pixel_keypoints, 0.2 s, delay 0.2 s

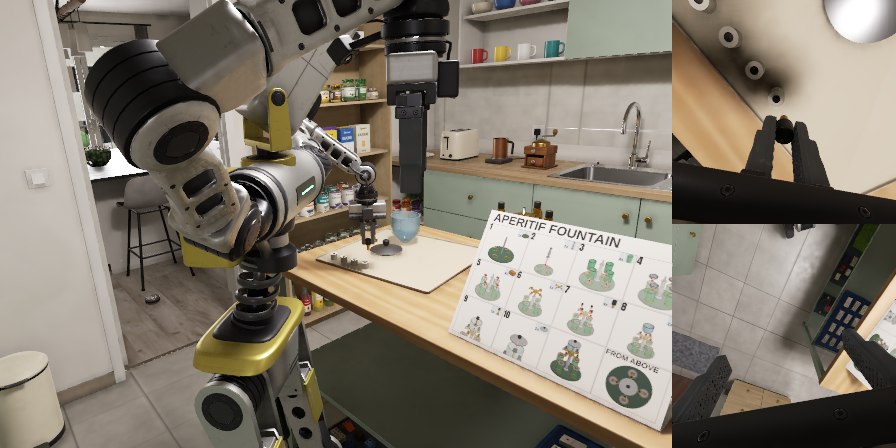R 88 -60 507, 5 96 29, 23 -29 93, 110. L 99 50 1402, 5 95 29, 100 -4 -3, 17. Base. Camera 555, -5 -96 -29

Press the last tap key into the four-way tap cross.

R577249500 L560446455565506455556506457 B500500500
